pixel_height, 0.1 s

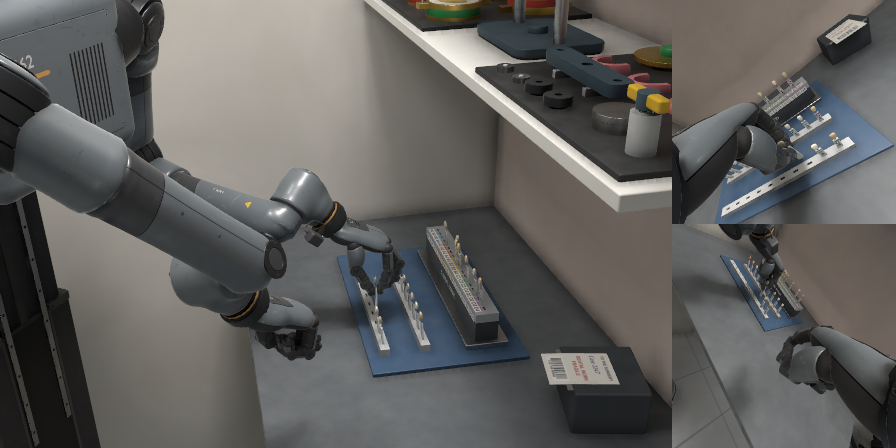R -94 647 882, 1 100 0, 78 0 62, 0, tips 36 77 95, 30 110 121, 6 41 65, -13 37 59. L 40 710 1195, 8 100 1, -98 8 -20, 7, tips 23 -42 122, 24 -55 124, 6 -76 125, -15 -76 121. Base. Camera 804, -2 44 90, 100 4 0

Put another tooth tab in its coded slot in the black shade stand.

R284365157i500500500m500500500r500500500 L381264135500500500493t502483492i499513494m500500500r500500500
